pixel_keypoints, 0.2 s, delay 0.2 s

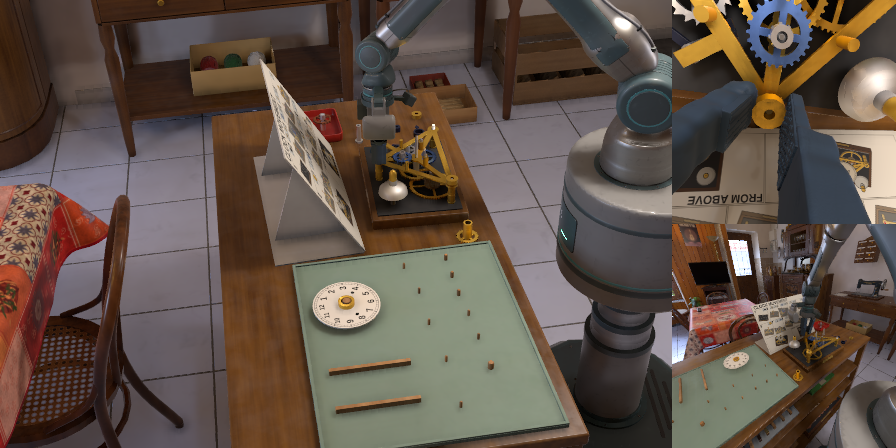R 95 -148 2053, 4 86 51, -2 51 -86, 23. Base. Camera 1242, -5 -79 -61

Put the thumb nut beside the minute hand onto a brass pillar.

R542328500541398496535401509 B500500500
